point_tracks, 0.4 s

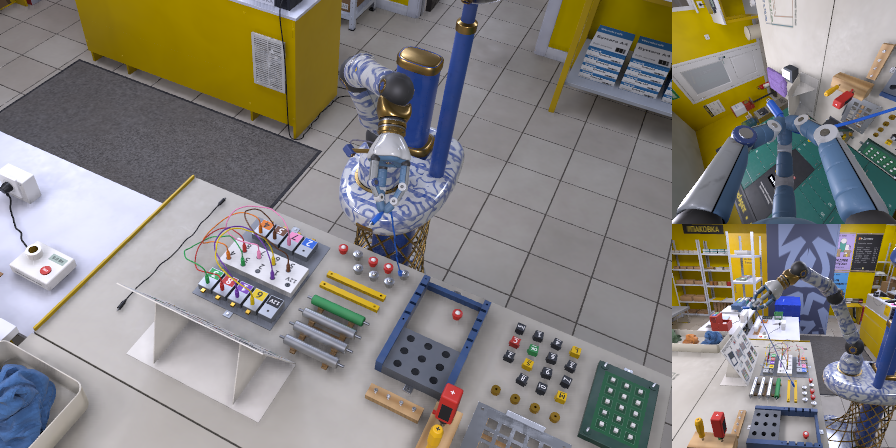R 98 -39 1344, -12 98 -15, 75 19 64, 0, tips 0 -4 147, 7 4 148, -6 4 148. Base. Camera 2382, 4 -69 -72
0: (388.8, 148.2, 1.362)
1: (379.1, 203.0, 1.338)
2: (385.8, 205.0, 1.351)
3: (0.000, -0.004, 0.147)
4: (0.007, 0.004, 0.148)
5: (-0.006, 0.004, 0.148)
base: (0.000, 0.000, 0.000)

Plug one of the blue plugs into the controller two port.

0: (388.8, 148.2, 1.362)
1: (377.9, 202.6, 1.336)
2: (387.0, 205.3, 1.353)
3: (0.000, 0.009, 0.140)
4: (-0.010, -0.006, 0.137)
5: (0.012, -0.007, 0.136)
